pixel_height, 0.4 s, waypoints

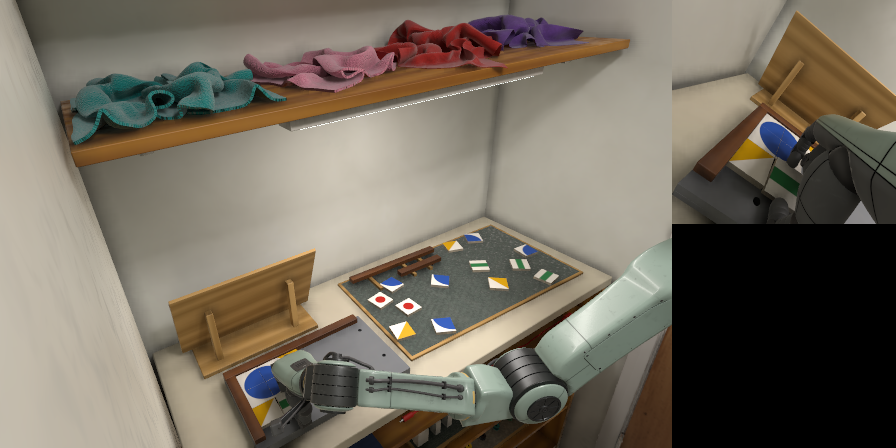R -137 743 603, -10 98 17, -50 -20 84, 27, tips 22 25 129, 22 88 130, 8 54 76, -14 51 67. Camera 769, -3 48 88, 100 6 0

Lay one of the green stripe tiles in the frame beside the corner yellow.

R291402025500500500498t499500500i500499500m500499501r500500500
